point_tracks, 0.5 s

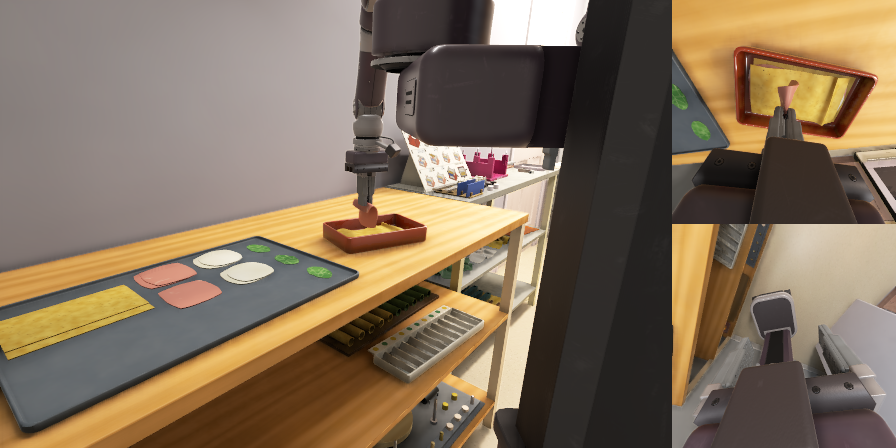R 445 -110 735, -1 96 28, 100 3 -5, 94. L 73 -59 1000, -2 96 28, 89 -11 44, 5. Base. Camera 1195, 2 -96 -29
0: (590.0, 94.2, 0.701)
1: (545.4, 162.2, 0.737)
2: (609.2, 163.6, 0.732)
10: (366.0, 150.8, 0.966)
11: (368.5, 198.9, 1.005)
12: (359.9, 199.8, 0.994)
base: (0.000, 0.000, 0.000)

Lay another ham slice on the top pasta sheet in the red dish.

0: (590.1, 94.3, 0.700)
1: (545.5, 162.2, 0.737)
2: (609.2, 163.6, 0.732)
10: (361.9, 160.3, 0.968)
11: (365.0, 207.8, 1.007)
12: (355.7, 208.9, 0.996)
